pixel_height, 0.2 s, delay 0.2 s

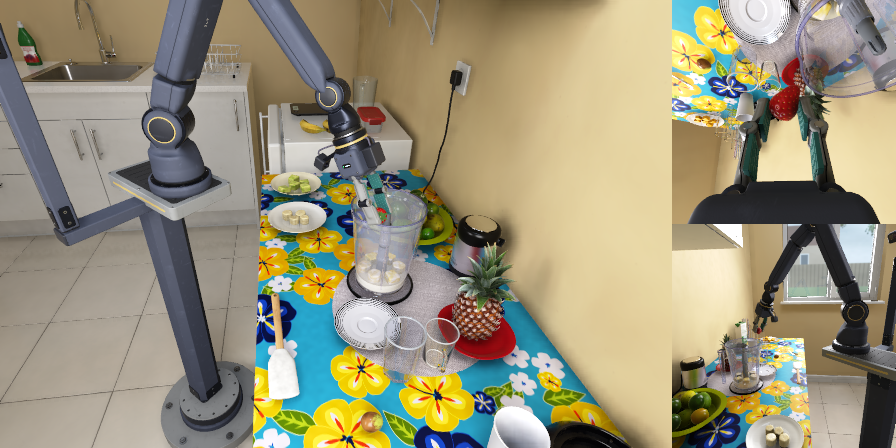R 93 371 616, 40 89 -22, 58 -6 81, 31. Camera 640, 2 55 84, 100 -3 0

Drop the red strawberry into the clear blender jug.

R373181281496485496496
